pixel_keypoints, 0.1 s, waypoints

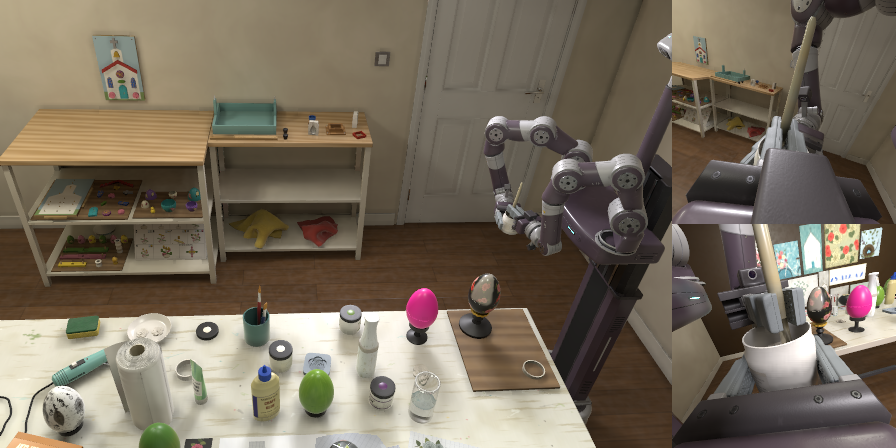R 664 7 2079, -8 61 -79, -100 -9 3, 73. L 660 -58 2063, -34 -58 74, 94 -16 30, 10. Base. Camera 1407, 5 -80 -59

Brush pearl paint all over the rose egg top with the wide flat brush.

R669473500684503500662499500 L693503499675476499672477500 B500500500
